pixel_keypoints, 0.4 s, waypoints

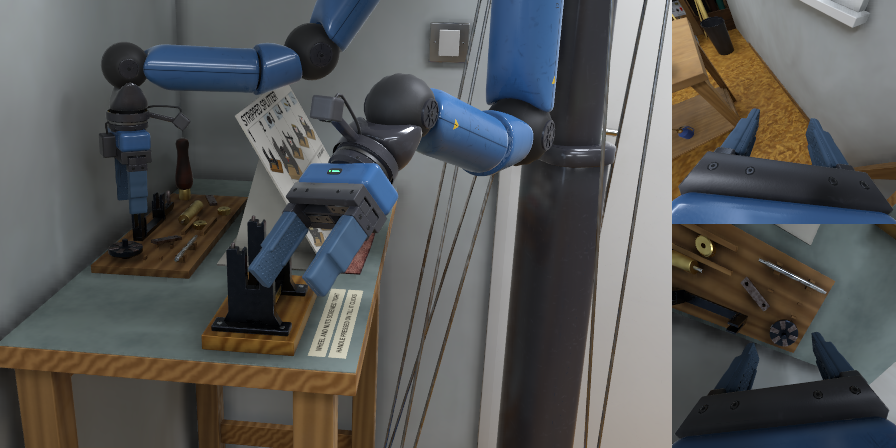R -346 -42 1341, -4 95 31, 46 29 -84, 75. L -42 46 741, -49 75 -44, -71 -5 70, 66. Base. Camera 514, 1 -95 -32

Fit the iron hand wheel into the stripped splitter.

R284432516281520514299544518 L516433500 B500500500
